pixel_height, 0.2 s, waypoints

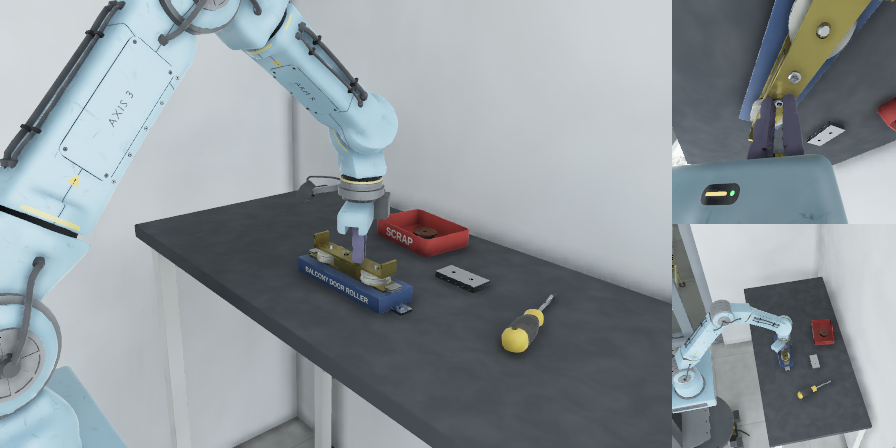R 40 349 864, 0 100 0, 20 0 98, 10. Base. Camera 412, 0 33 94, 100 -1 0

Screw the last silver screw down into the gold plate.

R362252062499603500497 B500500500
